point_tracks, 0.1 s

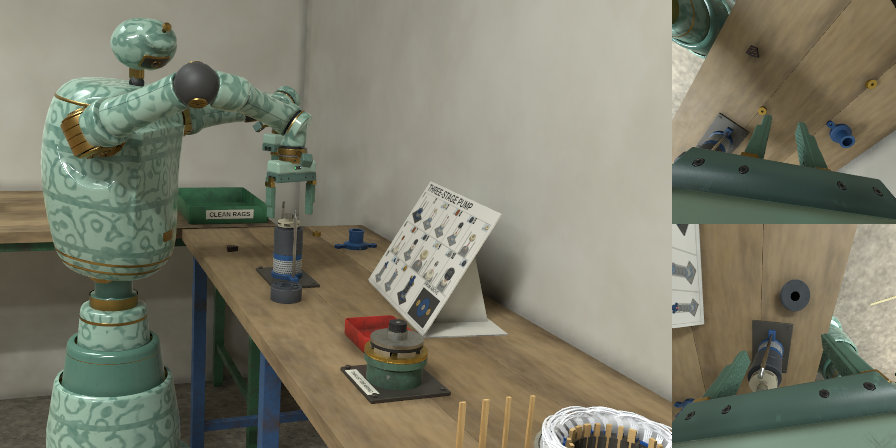R -109 -31 1895, -5 98 20, -78 9 -62, 100. L -157 -137 2273, -5 98 21, 68 -12 73, 34. Base. Camera 1412, 5 -98 -20
0: (291.1, 159.8, 1.870)
1: (309.3, 207.9, 1.932)
2: (268.3, 211.9, 1.857)
10: (281.8, 132.9, 2.248)
11: (287.0, 174.3, 2.293)
12: (273.3, 175.6, 2.253)
base: (0.000, 0.000, 0.000)

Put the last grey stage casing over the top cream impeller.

0: (290.2, 179.6, 1.850)
1: (309.2, 228.0, 1.909)
2: (266.7, 232.3, 1.837)
10: (281.9, 133.0, 2.248)
11: (287.0, 174.3, 2.293)
12: (273.3, 175.7, 2.253)
